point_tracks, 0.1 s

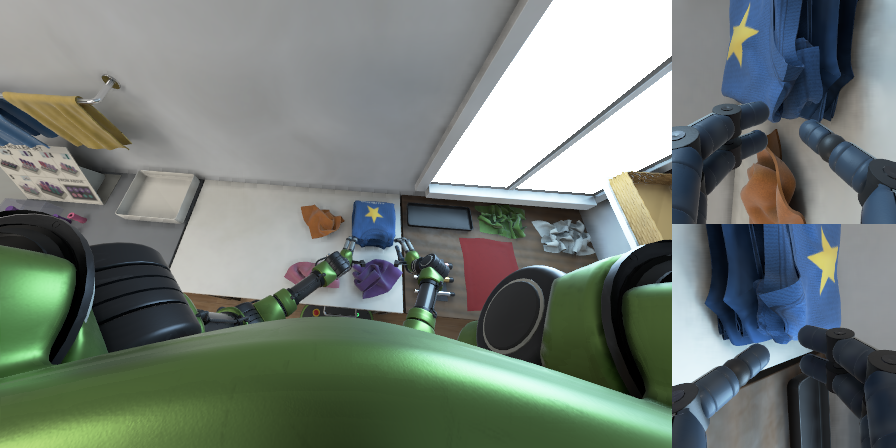R 276 92 992, -28 -53 80, 2 -84 -55, 20, tips 0 -19 145, 12 18 147, -12 18 147. L 75 89 993, 34 -51 79, -3 84 55, 21, tips 0 20 146, 12 -19 147, -12 -19 146. Base. Head 3 66. Camera 1820, 0 -41 -91
0: (412.2, 261.9, 0.896)
1: (396.5, 247.3, 1.003)
2: (398.0, 240.1, 0.981)
3: (0.000, -0.019, 0.145)
4: (0.012, 0.018, 0.147)
5: (-0.012, 0.018, 0.147)
10: (343.6, 260.4, 0.898)
11: (351.6, 246.7, 1.005)
12: (352.2, 239.4, 0.982)
13: (0.000, 0.020, 0.146)
14: (0.012, -0.019, 0.147)
15: (-0.012, -0.019, 0.146)
base: (0.000, 0.000, 0.000)
head: (0.049, 1.151)

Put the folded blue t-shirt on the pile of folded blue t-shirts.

0: (414.8, 262.0, 0.878)
1: (398.4, 247.6, 0.986)
2: (400.0, 240.3, 0.965)
10: (342.6, 260.2, 0.881)
11: (350.9, 247.0, 0.989)
12: (351.5, 239.3, 0.967)
15: (-0.012, -0.019, 0.147)
